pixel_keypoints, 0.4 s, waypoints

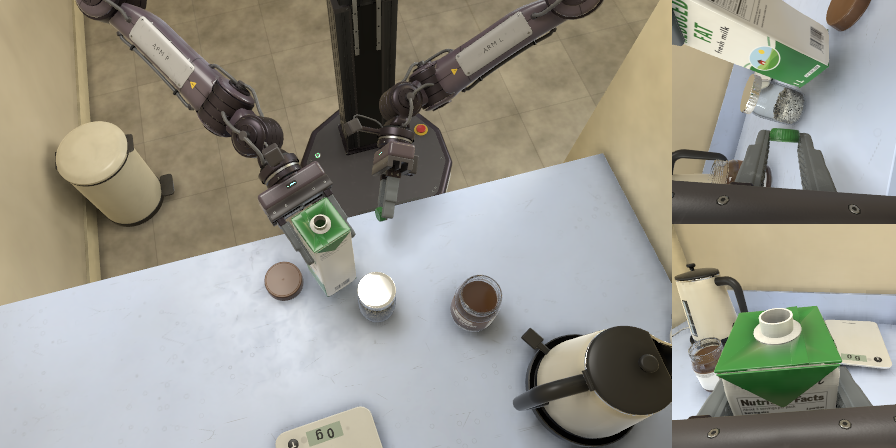R -12 31 863, 55 83 -13, -83 53 -17, 66. L 91 -21 1012, -15 98 -9, -19 7 98, 26. Camera 1001, -7 -41 -91

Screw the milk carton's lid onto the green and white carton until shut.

R450433499513506498469547499 L560395517543487499560486520
